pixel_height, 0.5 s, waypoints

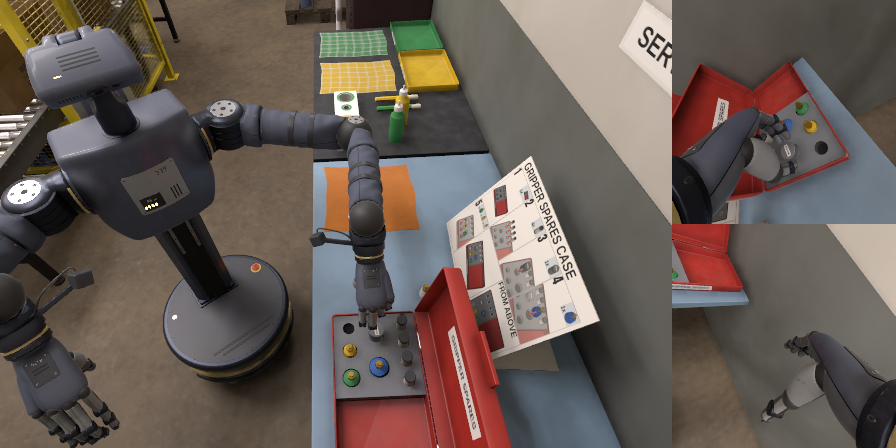R -415 641 166, 0 100 0, 60 0 -80, 96, tips 15 -12 123, 21 106 124, 4 106 125, -13 107 122, -28 104 102. L 35 768 367, 0 100 0, -10 0 100, 31, tips 15 -24 124, 24 -70 125, 6 -69 125, -10 -40 66, -22 -39 59. Base. Camera 880, -3 78 63, 100 4 0

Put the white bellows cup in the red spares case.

R098394239 L400272111501437501501t500500500i500500500r500500500l501500500 B500500500
